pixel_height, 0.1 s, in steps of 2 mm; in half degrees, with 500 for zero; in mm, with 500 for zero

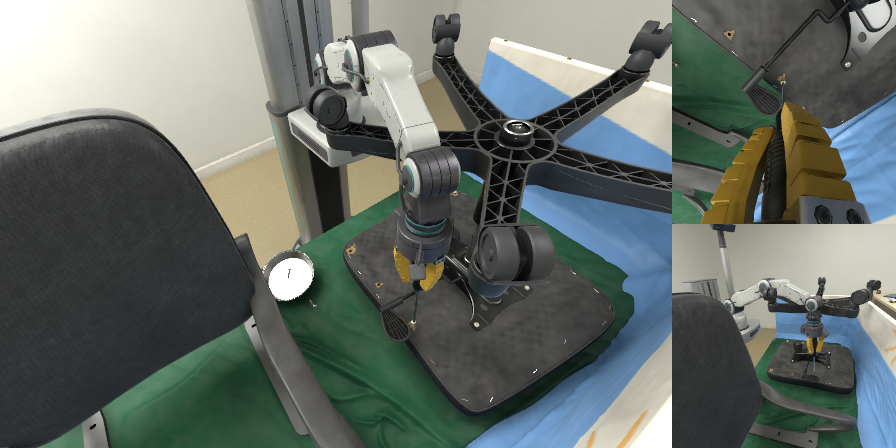R 112 550 349, 2 100 -7, 100 -2 -2, 16. Camera 1549, -6 74 67, 100 9 0

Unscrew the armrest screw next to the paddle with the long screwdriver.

R418278498500499500488
